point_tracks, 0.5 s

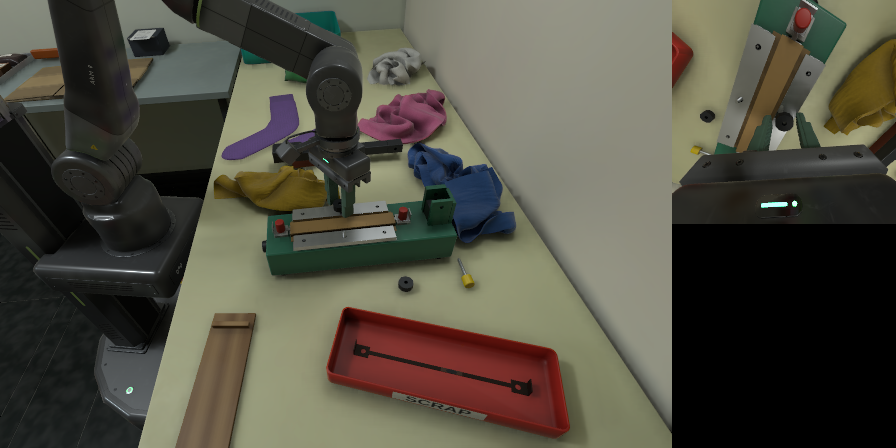R 8 -37 655, 4 71 71, -60 -55 58, 34. Base. Camera 529, -4 -71 -71
0: (336.8, 146.5, 0.570)
1: (348.3, 210.5, 0.639)
2: (330.4, 195.2, 0.670)
base: (0.000, 0.000, 0.000)

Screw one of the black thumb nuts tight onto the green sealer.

0: (336.9, 146.8, 0.570)
1: (353.4, 200.6, 0.658)
2: (324.5, 205.2, 0.652)
